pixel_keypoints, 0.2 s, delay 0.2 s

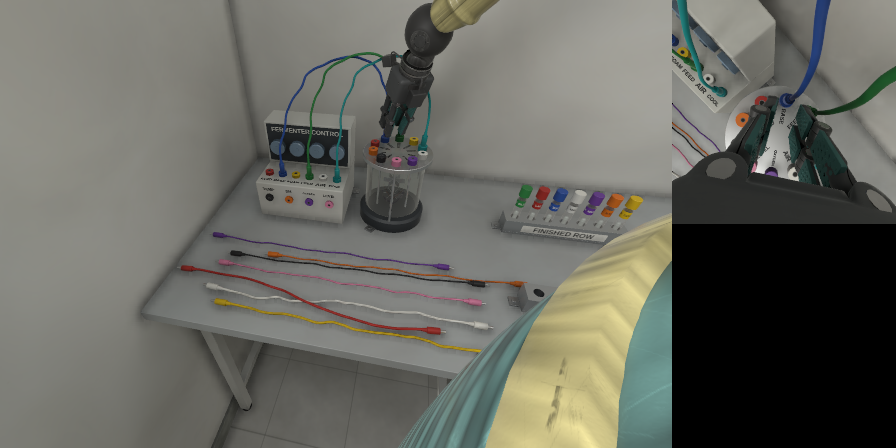R 141 -245 801, -13 47 88, 94 -23 26, 26. Base. Camera 602, -1 -75 -66

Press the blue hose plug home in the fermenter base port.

R569289516546351514561347514
